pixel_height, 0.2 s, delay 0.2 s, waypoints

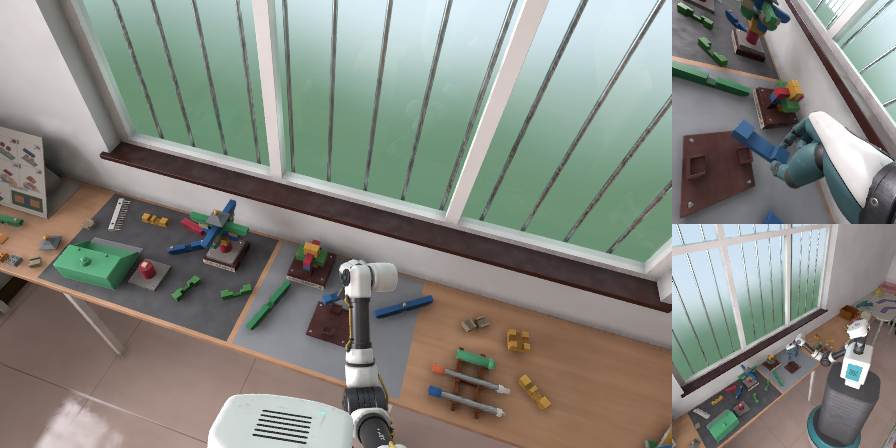R 80 1101 663, -2 100 0, -52 -1 86, 10, tips 17 29 124, 15 62 125, 6 45 62, -10 43 56, -22 42 51. Base. Camera 1228, 3 77 64, 100 -4 0

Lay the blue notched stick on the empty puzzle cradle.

R344289124500480500490t499512497i502488496r500499500l501499501 B500500500
